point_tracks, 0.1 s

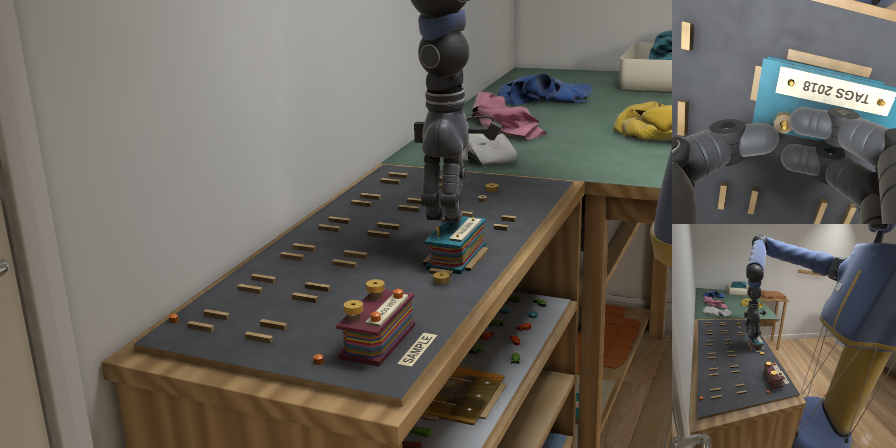R 181 -14 1543, 7 93 35, -31 36 -88, 5, tips 0 -16 159, 15 14 161, -15 9 159. Base. Camera 617, -6 -93 -36
0: (445.4, 142.3, 1.501)
1: (449.1, 211.6, 1.554)
2: (446.0, 216.9, 1.532)
3: (0.000, -0.016, 0.159)
4: (0.015, 0.014, 0.161)
5: (-0.015, 0.009, 0.159)
base: (0.000, 0.000, 0.000)

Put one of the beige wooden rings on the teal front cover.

0: (445.4, 142.3, 1.501)
1: (449.4, 211.3, 1.555)
2: (445.9, 217.3, 1.531)
3: (0.000, -0.018, 0.159)
4: (0.015, 0.016, 0.161)
5: (-0.015, 0.011, 0.159)
